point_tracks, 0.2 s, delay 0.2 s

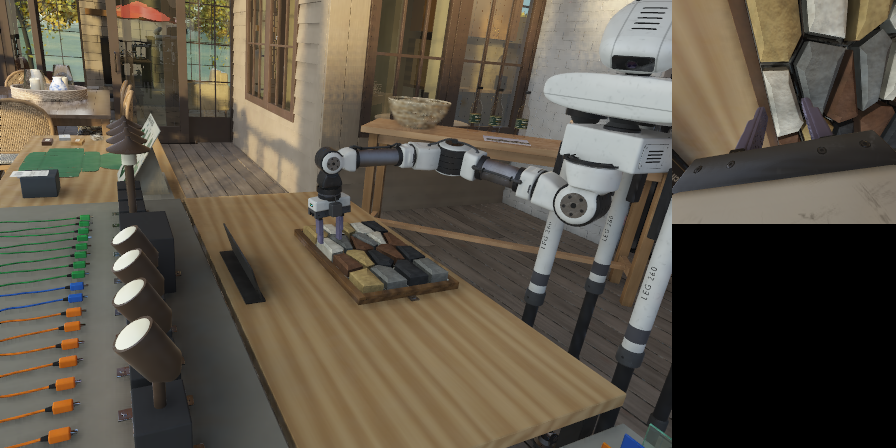R -18 37 1339, 0 93 38, 87 -19 45, 49. Base. Camera 564, 8 -93 -35
0: (328.5, 196.2, 1.293)
1: (318.1, 238.4, 1.323)
2: (339.2, 233.5, 1.355)
base: (0.000, 0.000, 0.000)

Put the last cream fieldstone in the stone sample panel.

0: (328.5, 194.0, 1.291)
1: (318.2, 236.3, 1.321)
2: (339.3, 231.5, 1.352)
